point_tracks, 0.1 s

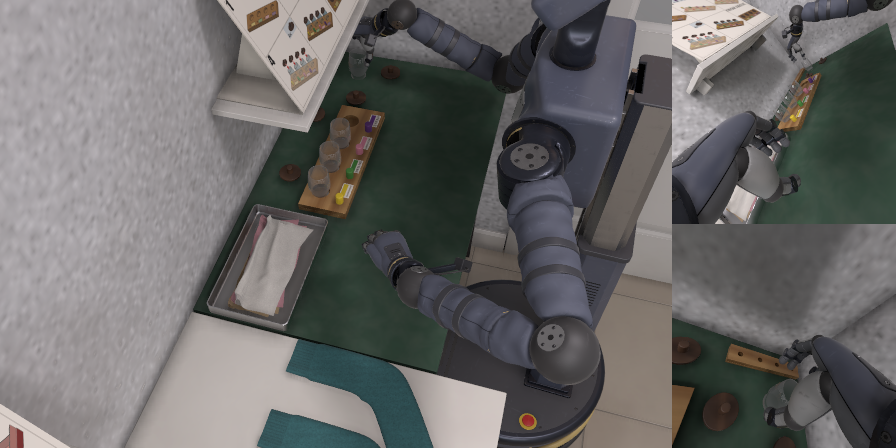R 51 -453 1938, -9 53 84, -79 -55 26, 63, tips 15 8 124, 24 85 125, 6 85 125, -10 40 66, -22 39 59. L 112 74 1477, -6 32 95, 31 91 -29, 40, tips 15 -19 124, 21 -74 125, 4 -74 126, -13 -75 122, -28 -77 110. Base. Camera 1372, -5 -61 -79
0: (359.3, 19.7, 1.837)
1: (366.4, 61.7, 1.927)
2: (341.7, 46.7, 1.949)
3: (0.015, 0.008, 0.124)
4: (0.024, 0.085, 0.125)
5: (0.006, 0.085, 0.125)
6: (-0.010, 0.040, 0.066)
7: (-0.022, 0.039, 0.059)
10: (398.4, 241.8, 1.364)
11: (394.7, 272.6, 1.469)
12: (385.1, 245.5, 1.486)
13: (0.015, -0.019, 0.124)
14: (0.021, -0.074, 0.125)
15: (0.004, -0.074, 0.126)
16: (-0.013, -0.075, 0.122)
17: (-0.028, -0.077, 0.110)
base: (0.000, 0.000, 0.000)

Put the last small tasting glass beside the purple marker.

0: (360.9, 13.9, 1.859)
1: (367.7, 55.6, 1.949)
2: (344.0, 40.1, 1.972)
4: (0.024, 0.086, 0.125)
10: (398.4, 241.9, 1.364)
11: (394.7, 272.7, 1.469)
12: (385.0, 245.7, 1.486)
13: (0.015, -0.020, 0.124)
15: (0.004, -0.074, 0.125)
17: (-0.027, -0.076, 0.109)
